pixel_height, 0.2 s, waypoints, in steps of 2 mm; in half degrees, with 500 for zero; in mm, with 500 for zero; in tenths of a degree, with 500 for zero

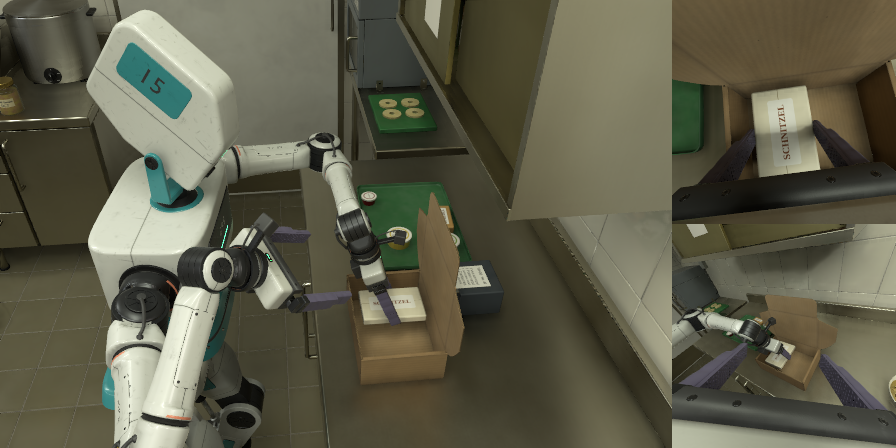R -26 682 763, 61 52 60, 52 31 -80, 128. L 127 1001 988, 35 94 3, 10 0 -99, 100. Base. Camera 1916, 0 61 79, 100 0 0

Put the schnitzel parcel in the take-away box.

R321265617 L389310443500500500485 B500500500
